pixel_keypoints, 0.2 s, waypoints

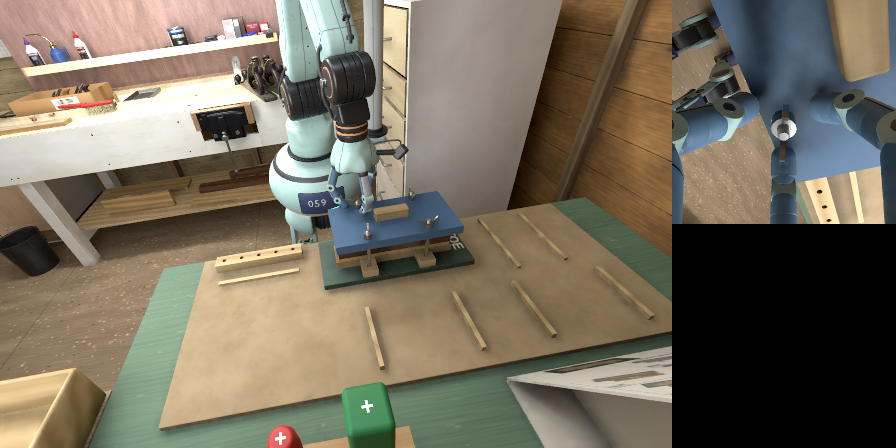R 47 -47 688, 11 79 61, -63 53 -57, 38, tips 0 -27 147, 23 13 146, -24 13 146. Base. Camera 522, -11 -79 -61

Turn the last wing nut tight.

R516382490527452489513468494t500500500i501500500m500500500 B500500500
